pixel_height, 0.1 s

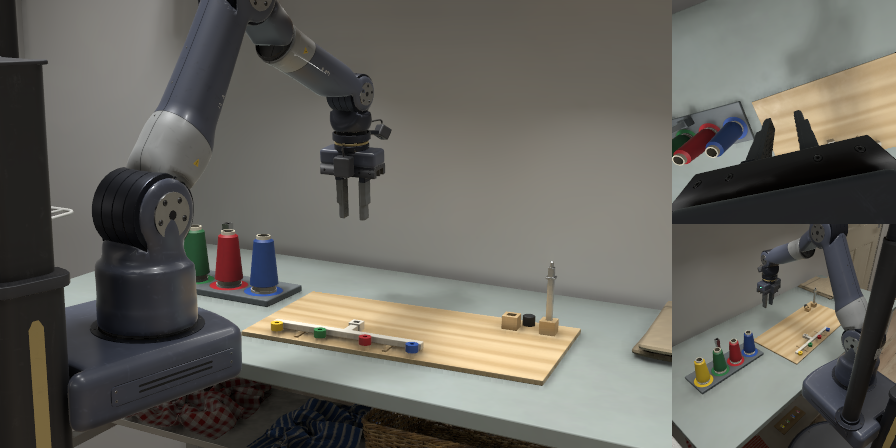R 35 365 1764, 4 100 9, 88 1 -47, 31. Camera 544, 0 21 98, 100 0 0

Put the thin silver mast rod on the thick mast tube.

R379214179501500499500
